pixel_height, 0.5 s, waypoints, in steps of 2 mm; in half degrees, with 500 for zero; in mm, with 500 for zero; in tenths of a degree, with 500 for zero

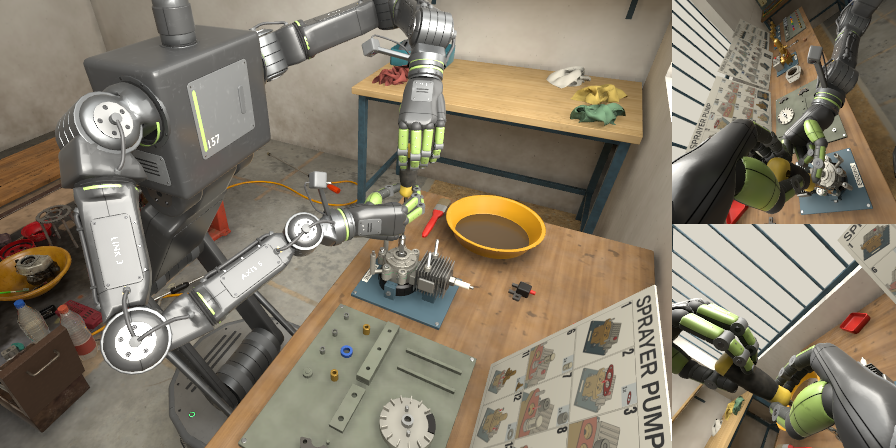R 122 439 691, 51 1 86, 86 1 -51, 17, tips 16 32 123, 23 64 125, 6 64 125, -10 43 56, -22 42 51. L 124 374 696, 0 100 0, 21 0 98, 18, tips 23 -31 123, 21 -65 125, 2 -64 124, -12 -60 122, -28 -62 109. Base. Camera 1476, -1 60 80, 100 2 0

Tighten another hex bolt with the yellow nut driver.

R405189519500475499486t501535484i498478490m499480490r500500500l501499501 L406157551500476500484t487464481i500521493m503512495r500500500l500499500 B500500500
